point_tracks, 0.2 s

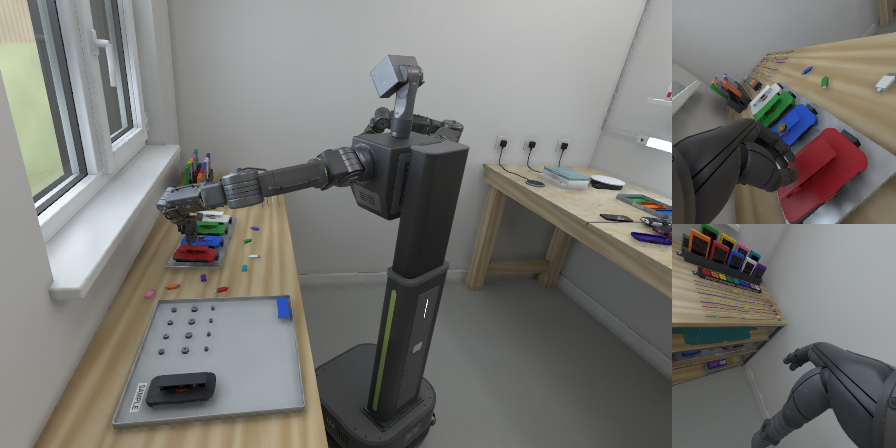R 109 -314 1773, -8 90 42, -65 -36 67, 81, tips 13 -11 103, 20 90 104, 5 89 105, -8 34 55, -18 33 50. L -490 56 1329, -8 91 41, 3 41 -91, 7, tips 13 -30 105, 20 -49 105, 6 -49 106, -9 -34 56, -18 -33 50. Base. Camera 1525, 8 -91 -42
0: (361.9, 126.3, 1.723)
1: (367.0, 156.0, 1.740)
2: (351.5, 150.5, 1.807)
3: (0.013, -0.011, 0.103)
4: (0.020, 0.090, 0.104)
5: (0.005, 0.089, 0.105)
6: (-0.008, 0.034, 0.055)
7: (-0.018, 0.033, 0.050)
10: (187.1, 206.8, 1.280)
11: (188.5, 241.5, 1.317)
12: (190.9, 238.0, 1.341)
13: (0.013, -0.030, 0.105)
14: (0.020, -0.049, 0.105)
15: (0.006, -0.049, 0.106)
16: (-0.009, -0.034, 0.056)
17: (-0.018, -0.033, 0.050)
base: (0.000, 0.000, 0.000)

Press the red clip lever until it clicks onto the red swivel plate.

0: (361.9, 126.3, 1.723)
1: (367.0, 155.9, 1.740)
2: (351.5, 150.5, 1.807)
10: (188.6, 207.8, 1.282)
11: (190.0, 242.5, 1.319)
12: (192.3, 239.0, 1.343)
13: (0.012, -0.030, 0.105)
15: (0.006, -0.050, 0.105)
16: (-0.009, -0.034, 0.055)
17: (-0.018, -0.033, 0.049)
